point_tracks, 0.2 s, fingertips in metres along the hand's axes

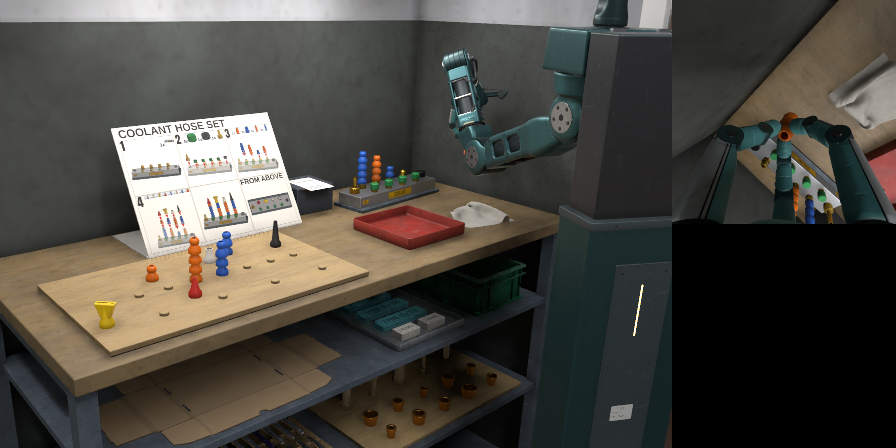R 375 -243 1953, 10 87 48, -55 45 -71, 13, tips 0 -13 151, 14 8 151, -13 7 152. Base. Camera 548, 2 -95 -31
0: (468.2, 95.2, 1.896)
1: (471.0, 134.2, 1.965)
2: (466.2, 138.4, 1.942)
3 thumb: (0.000, -0.013, 0.151)
4 index: (0.014, 0.008, 0.151)
5 middle: (-0.013, 0.007, 0.152)
base: (0.000, 0.000, 0.000)

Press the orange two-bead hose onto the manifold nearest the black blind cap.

0: (466.2, 95.5, 1.899)
1: (469.3, 133.9, 1.970)
2: (463.7, 139.1, 1.942)
3 thumb: (0.001, 0.010, 0.137)
4 index: (-0.020, -0.010, 0.123)
5 middle: (0.022, -0.008, 0.124)
